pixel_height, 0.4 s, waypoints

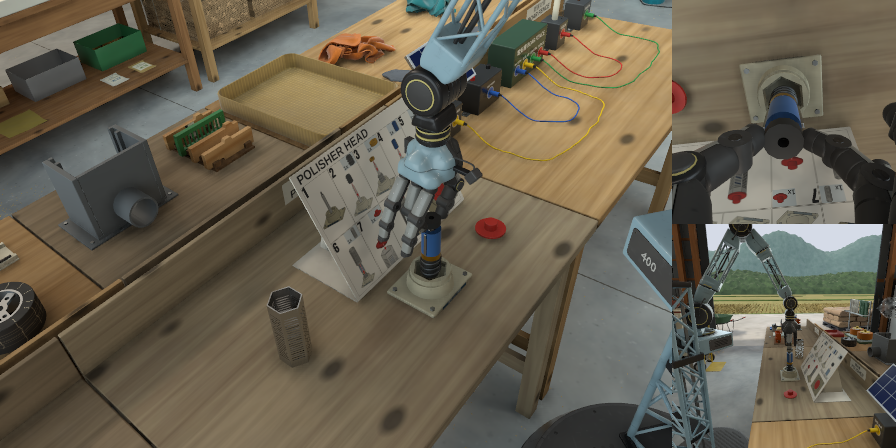R 119 734 872, 0 100 0, -77 0 -64, 30, tips 0 -28 175, 30 97 176, 0 25 177, -30 97 175. Base. Camera 927, -6 64 76, 100 9 0

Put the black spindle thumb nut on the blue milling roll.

R430216191500598500485t500509498i500498501m500487496r500498500 B500500500
